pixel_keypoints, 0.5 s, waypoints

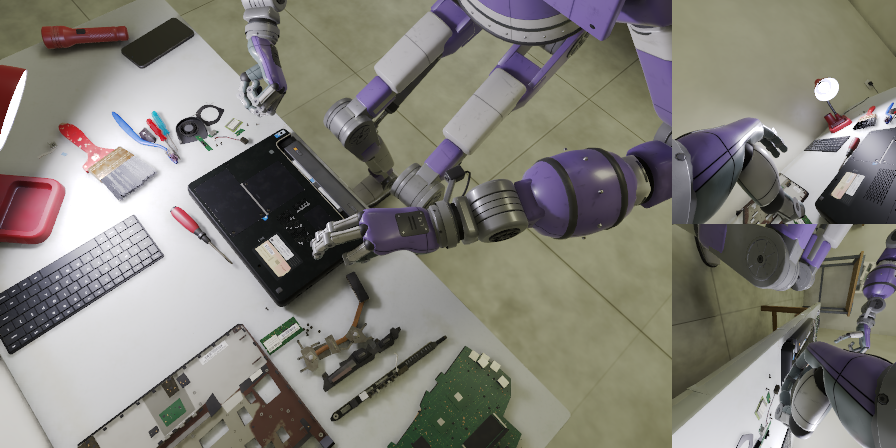R -177 -222 949, -62 75 22, 74 66 -15, 0, tips 18 39 106, 19 51 107, 7 44 68, -10 41 60. L 8 39 699, -66 44 61, 73 17 67, 71, tips 15 -4 125, 24 -89 126, 7 -90 125, -10 -40 66. Base. Camera 788, 8 -45 -89

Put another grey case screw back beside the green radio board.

R424250434407323500418333502t500501499i500499499m500500500r500500500 L565482500525544498483532502t500500500m500500500r500500500 B500500500
